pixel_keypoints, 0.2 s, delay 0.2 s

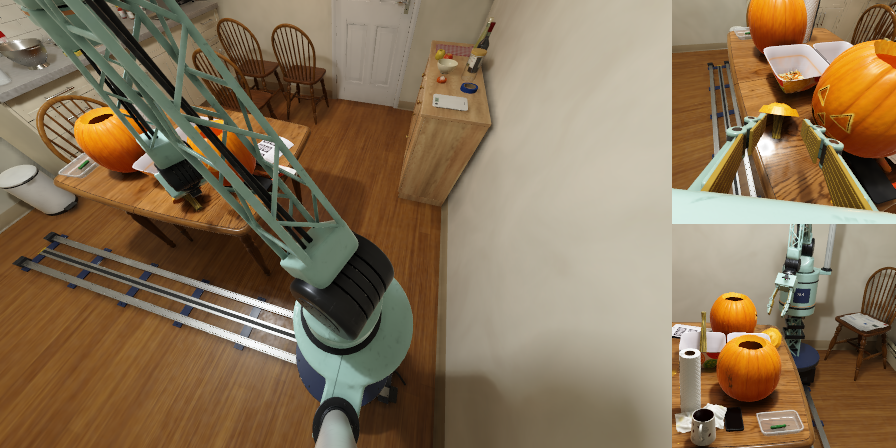R -579 -147 871, -52 -2 85, 69 -59 41, 70. Base. Camera 808, 0 -57 -82

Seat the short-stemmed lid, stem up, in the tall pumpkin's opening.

R359464567346470553366453550 B500500500
